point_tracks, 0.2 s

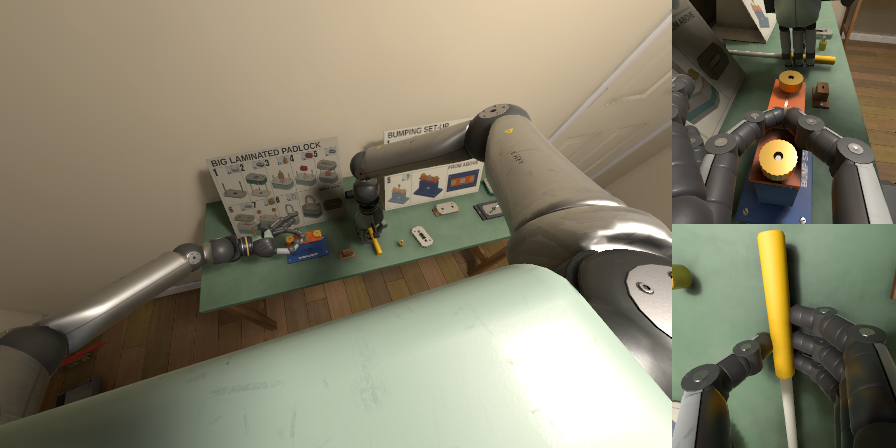R 132 39 826, 19 60 78, -95 30 0, 12, tips 0 -17 144, 23 13 146, 0 13 145, -23 12 146. L -120 43 729, 90 -14 42, 34 82 -46, 0, tips 0 8 144, 23 -78 145, 0 -6 146, -23 -84 143. Base. Head -16 58. Camera 1599, 0 -52 -85
0: (368.3, 213.0, 0.733)
1: (375.0, 232.2, 0.826)
2: (366.7, 234.8, 0.826)
3: (0.000, -0.017, 0.144)
4: (0.023, 0.013, 0.146)
5: (0.000, 0.013, 0.145)
6: (-0.023, 0.012, 0.146)
10: (260.0, 242.9, 0.679)
11: (299.1, 239.0, 0.724)
12: (297.4, 233.8, 0.734)
13: (0.000, 0.008, 0.144)
14: (0.023, -0.078, 0.145)
15: (0.000, -0.006, 0.146)
16: (-0.023, -0.084, 0.143)
base: (0.000, 0.000, 0.000)
head: (-0.286, 1.021)

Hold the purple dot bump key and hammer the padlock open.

0: (365.9, 213.0, 0.734)
1: (373.2, 232.4, 0.826)
2: (368.0, 234.1, 0.827)
3: (0.000, 0.002, 0.136)
4: (0.023, 0.002, 0.141)
5: (0.000, 0.003, 0.142)
6: (-0.023, 0.003, 0.142)
10: (259.9, 242.9, 0.678)
11: (299.0, 239.0, 0.724)
12: (297.4, 233.8, 0.733)
13: (0.000, -0.006, 0.137)
14: (0.023, -0.077, 0.145)
15: (0.000, 0.016, 0.135)
16: (-0.023, -0.088, 0.141)
head: (-0.284, 1.019)
